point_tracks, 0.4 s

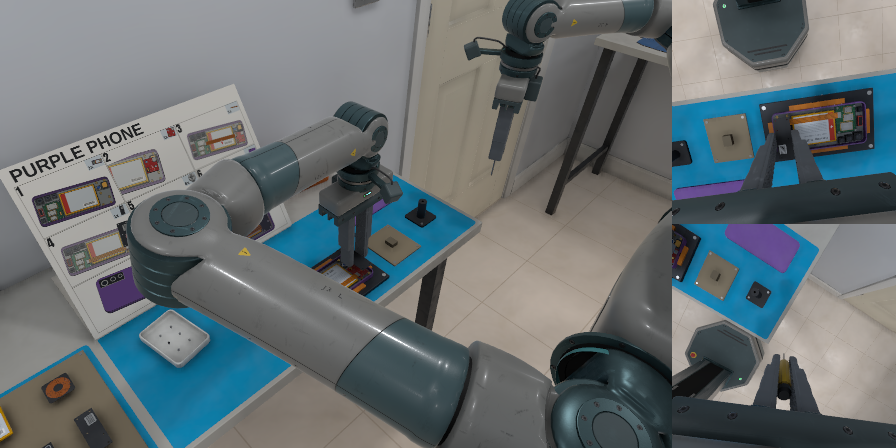R 319 -145 998, 0 75 66, 41 -60 69, 14. L 33 54 924, 0 75 66, -73 45 -52, 25. Base. Camera 1545, 0 -75 -66
0: (510.2, 93.8, 0.919)
1: (494.5, 154.1, 0.986)
2: (497.7, 145.4, 1.010)
10: (355.2, 201.5, 0.845)
11: (344.4, 258.7, 0.912)
12: (362.0, 246.8, 0.935)
base: (0.000, 0.000, 0.000)

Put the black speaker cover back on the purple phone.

0: (510.4, 93.8, 0.919)
1: (495.3, 152.2, 0.992)
2: (497.2, 147.1, 1.005)
10: (355.1, 208.5, 0.854)
11: (344.8, 264.4, 0.922)
12: (361.0, 253.3, 0.944)
